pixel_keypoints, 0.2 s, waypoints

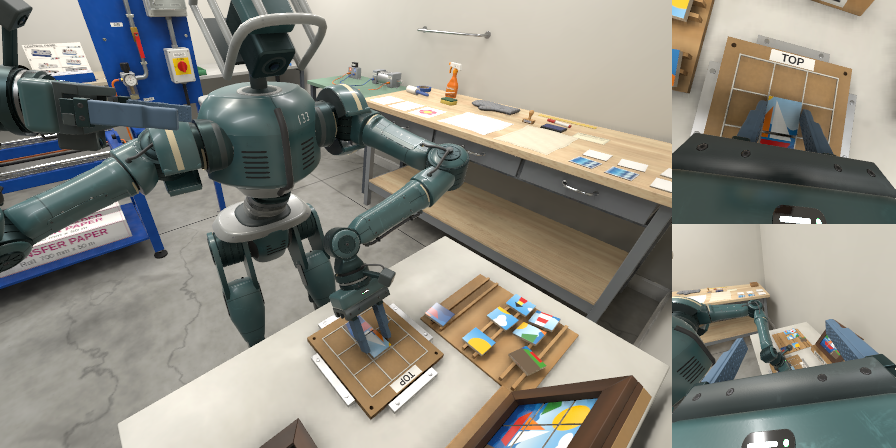R -189 -127 383, 95 0 30, 28 35 -90, 110. L 79 233 664, 33 94 11, -80 34 -50, 47. Base. Camera 603, 1 -82 -57

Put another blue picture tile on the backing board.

R215320500 L519590503522686497552656508 B500500500
